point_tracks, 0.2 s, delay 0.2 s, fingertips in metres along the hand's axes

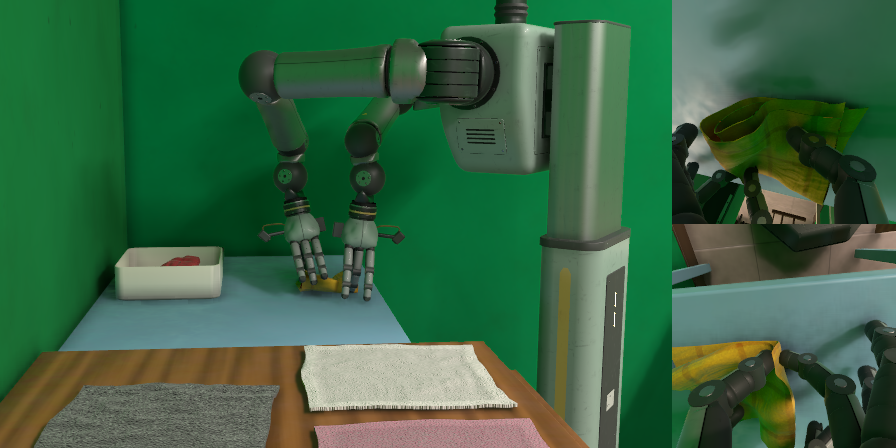R 35 131 1824, -13 98 13, 9 15 -99, 0, tips 0 -16 145, 23 77 145, 0 2 146, -23 78 145. L -53 123 1871, 20 98 -2, -8 4 100, 77, tips 0 11 144, 23 -104 128, 0 -83 139, -23 -99 132. Base. Camera 425, 0 -99 -15
0: (359.1, 229.3, 1.808)
1: (350.9, 283.0, 1.834)
2: (351.9, 285.1, 1.814)
3 thumb: (0.000, -0.016, 0.145)
4 index: (0.023, 0.077, 0.145)
5 middle: (0.000, 0.002, 0.146)
6 ring: (-0.023, 0.078, 0.145)
10: (299.7, 225.6, 1.873)
11: (309.8, 278.2, 1.919)
12: (311.9, 279.5, 1.823)
13 thumb: (0.000, 0.011, 0.144)
14 index: (0.023, -0.104, 0.128)
15 middle: (0.000, -0.083, 0.139)
16 ring: (-0.023, -0.099, 0.132)
base: (0.000, 0.000, 0.000)

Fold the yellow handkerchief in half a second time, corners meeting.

0: (359.9, 229.8, 1.807)
1: (351.8, 283.6, 1.832)
2: (352.8, 285.6, 1.812)
3 thumb: (0.000, 0.000, 0.138)
4 index: (0.023, 0.078, 0.145)
5 middle: (0.000, -0.020, 0.133)
10: (299.8, 226.2, 1.873)
11: (309.7, 278.7, 1.924)
12: (312.1, 280.2, 1.818)
13 thumb: (0.000, 0.014, 0.145)
14 index: (0.023, -0.103, 0.128)
15 middle: (0.000, -0.089, 0.137)
16 ring: (-0.023, -0.103, 0.129)
